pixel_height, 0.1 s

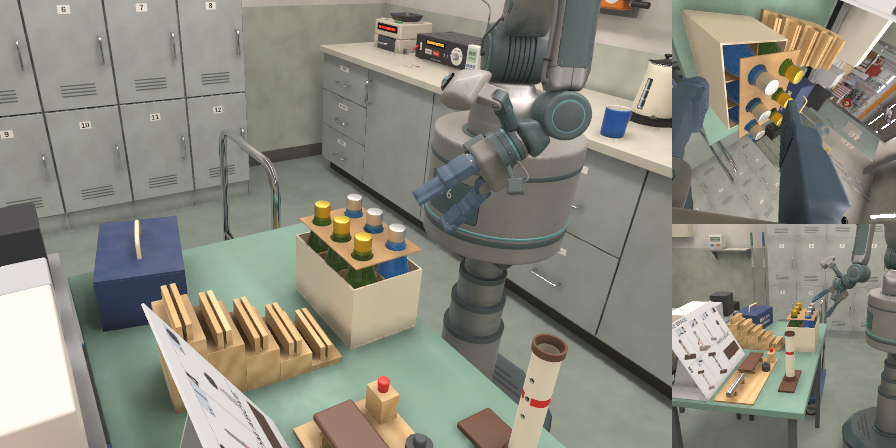R 157 374 820, -82 57 -7, -53 -79 -30, 77. Base. Camera 628, 1 46 89, 100 -3 0

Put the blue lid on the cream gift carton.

R419196254500501500500 B500500500
